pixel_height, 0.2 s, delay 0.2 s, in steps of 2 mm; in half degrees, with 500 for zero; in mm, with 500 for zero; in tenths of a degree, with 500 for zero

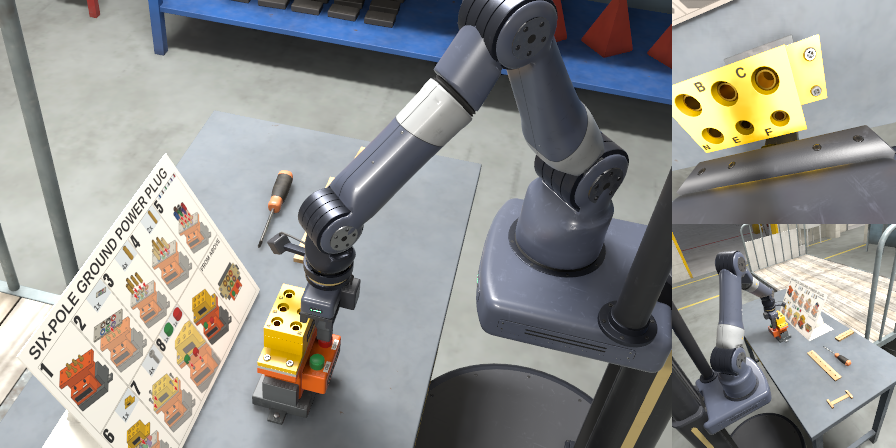R 25 963 811, 0 100 0, 27 0 96, 0. Base. Camera 1893, 3 68 74, 100 -4 0

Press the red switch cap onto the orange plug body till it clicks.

R328321476500500500500 B500500500
